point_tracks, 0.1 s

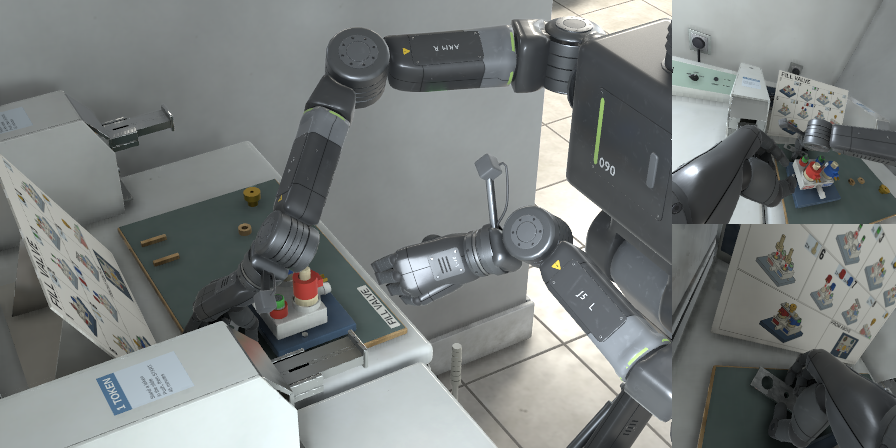R -168 188 1675, 3 81 59, -100 -3 9, 15, tips 17 25 106, 18 66 107, 6 43 72, -10 40 64, -21 40 58. L 73 50 1501, -41 7 91, 85 -33 41, 6, tips 15 -31 124, 15 -63 126, 6 -43 74, -10 -40 66, -21 -39 59. Base. Camera 1141, -3 -81 -59
0: (215.4, 286.6, 1.605)
1: (234.4, 349.2, 1.674)
2: (211.4, 348.4, 1.677)
3: (0.017, 0.025, 0.106)
4: (0.018, 0.066, 0.107)
5: (0.006, 0.043, 0.072)
6: (-0.010, 0.040, 0.064)
7: (-0.021, 0.040, 0.058)
10: (433.4, 256.8, 1.392)
11: (397.4, 256.9, 1.506)
12: (381.0, 263.7, 1.496)
13: (0.015, -0.031, 0.124)
14: (0.015, -0.063, 0.126)
15: (0.006, -0.043, 0.074)
16: (-0.010, -0.040, 0.066)
17: (-0.021, -0.039, 0.059)
base: (0.000, 0.000, 0.000)

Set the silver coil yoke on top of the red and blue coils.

0: (215.3, 285.2, 1.603)
1: (229.5, 347.7, 1.672)
2: (216.0, 347.3, 1.674)
3: (0.018, 0.037, 0.102)
4: (0.020, 0.053, 0.101)
5: (0.006, 0.043, 0.069)
6: (-0.010, 0.040, 0.061)
7: (-0.020, 0.040, 0.056)
10: (433.1, 257.0, 1.392)
11: (397.3, 257.1, 1.506)
12: (380.7, 263.9, 1.495)
13: (0.016, -0.031, 0.124)
14: (0.015, -0.062, 0.125)
